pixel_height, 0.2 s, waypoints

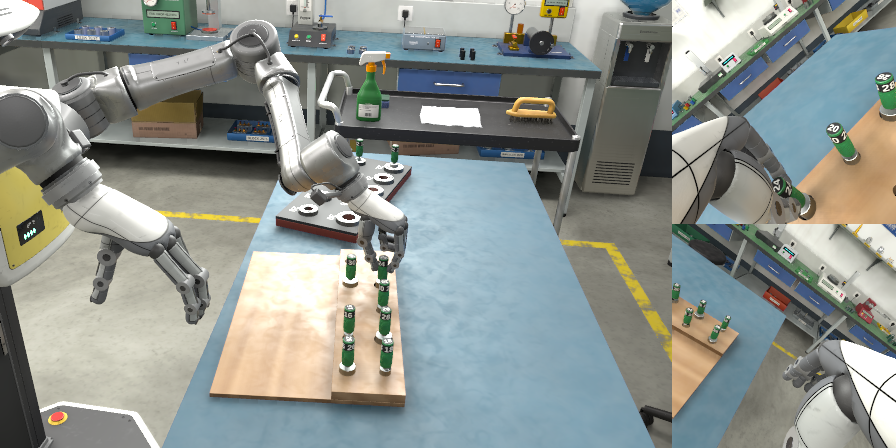R -207 433 637, 0 100 0, 99 0 -15, 104, tips 9 -10 133, 25 112 135, 7 113 135, -11 113 131. L 110 625 1047, 5 100 -2, -96 5 27, 3, tips 16 -37 134, 17 -65 135, 7 -48 74, -11 -43 66. Base. Camera 694, 2 46 89, 100 -3 0

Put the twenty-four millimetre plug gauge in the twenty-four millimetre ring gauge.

R149296261500500500500 L382255088500499500497t502482493i503517493m500500497r500499497 B500500500
